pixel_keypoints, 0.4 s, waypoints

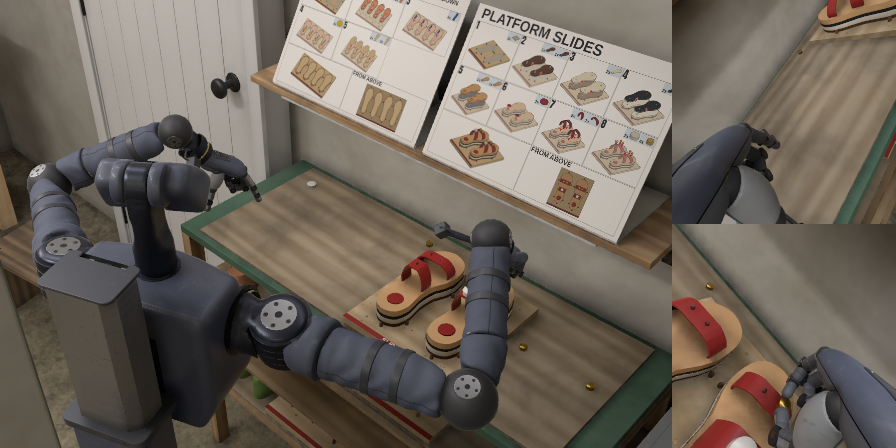R 316 125 1659, 2 81 59, 48 -53 70, 4, tips 18 33 107, 18 59 108, 7 44 67, -10 42 59, -22 40 54. L -234 -50 1881, 1 81 59, -96 19 -23, 72, tips 15 12 123, 15 -105 123, 6 -43 74, -10 -41 66, -22 -39 60. Base. Camera 1991, -1 -81 -59

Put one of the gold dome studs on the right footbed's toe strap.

R661523502653597503656590500t500501498i501497498m500500500r500500500l500500500 L392399500t500500500i500500500m500500499r500500500l501500500 B500500500
